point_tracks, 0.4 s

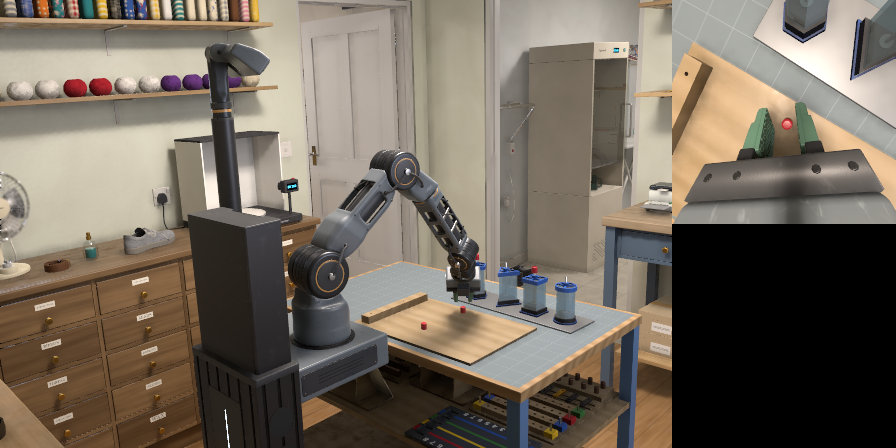R 374 208 1882, 14 67 73, 99 -2 -17, 29. Base. Camera 695, -6 -97 -22
0: (462.1, 268.5, 1.794)
1: (453.5, 293.8, 1.886)
2: (470.5, 293.7, 1.877)
base: (0.000, 0.000, 0.000)

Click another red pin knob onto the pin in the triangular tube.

0: (462.3, 277.7, 1.800)
1: (453.6, 302.5, 1.892)
2: (470.6, 302.5, 1.883)
base: (0.000, 0.000, 0.001)
